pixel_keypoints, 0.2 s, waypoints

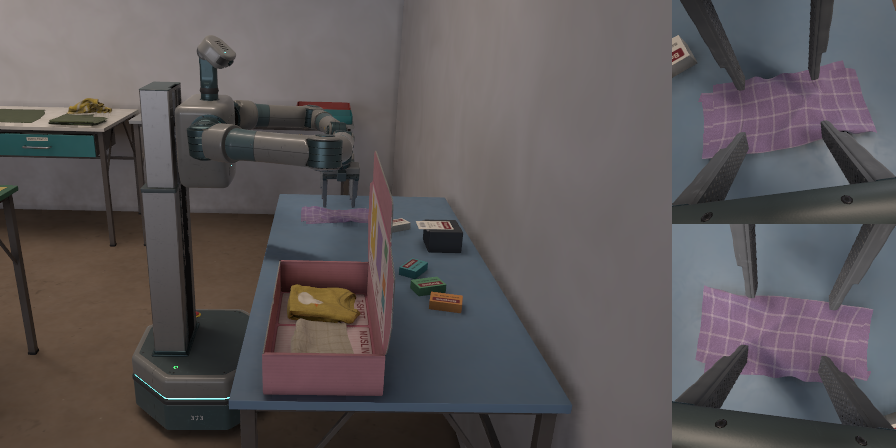R 11 -76 2201, -5 81 59, 100 1 7, 93. L 5 -107 2286, 0 99 -15, -100 -1 -8, 96. Base. Camera 752, 3 -94 -34

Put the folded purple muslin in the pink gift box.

R504427501486469501519469501 L500413500485458500515458500 B500500500
